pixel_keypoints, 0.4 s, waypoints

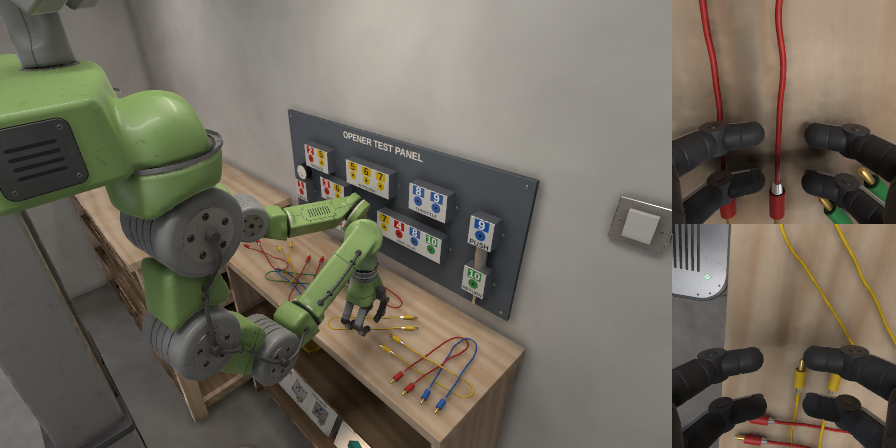R 73 245 996, 5 86 51, 61 -43 66, 25, tips 18 -20 130, 18 20 131, -18 20 131, -18 -20 131. L 65 175 1261, 6 86 51, -82 34 -47, 25, tips 18 20 131, 18 -21 130, -18 -21 131, -18 21 130. Base. Camera 805, -6 -86 -51

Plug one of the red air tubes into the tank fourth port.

R528590500523655500534639500t500500500i500500499m500500499r500500499 L518537502513590500526579504t500500500i500500500m500500500r500500500 B500500500
